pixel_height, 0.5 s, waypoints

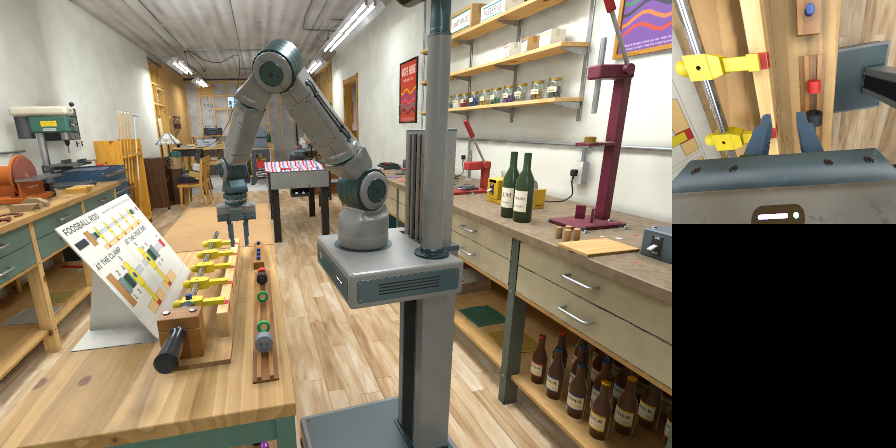R -305 336 1112, 0 100 1, 98 0 20, 30. Base. Camera 457, -1 25 97, 100 3 0

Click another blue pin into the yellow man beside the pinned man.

R255239089501500500500 B500500500
